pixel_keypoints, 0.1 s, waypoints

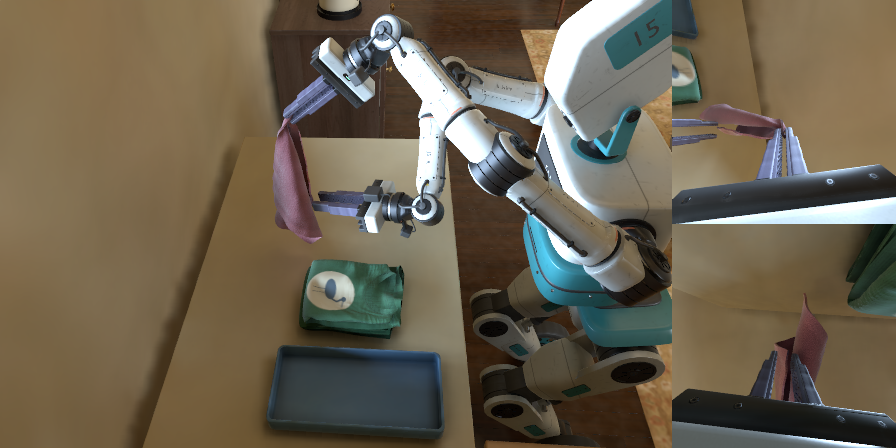R -35 -54 1276, -90 -9 44, -38 67 -63, 25. L -88 -223 1099, -73 43 53, -68 -53 -50, 8. Base. Camera 1790, -5 -70 -72

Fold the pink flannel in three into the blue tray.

R524469507481454506473473507 L499284500452330501460340498 B500500500
